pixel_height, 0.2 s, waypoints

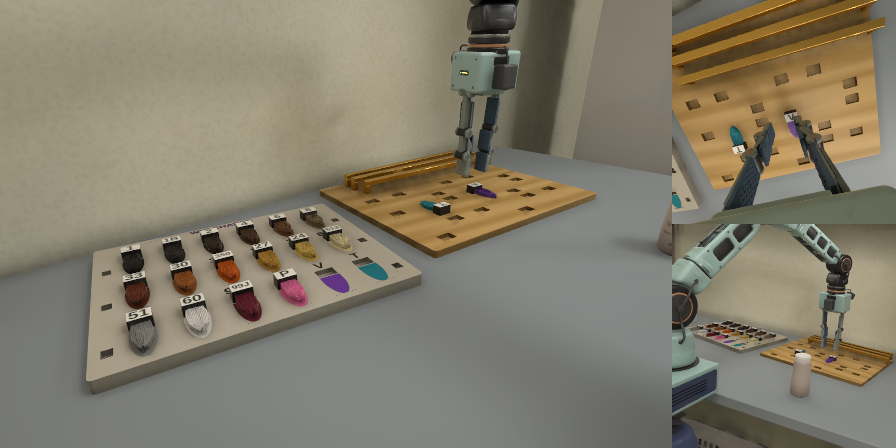R 239 202 726, -2 100 3, 85 0 52, 36. Base. Camera 275, -1 40 92, 100 4 0

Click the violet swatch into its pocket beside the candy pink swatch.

R475165062501500500500
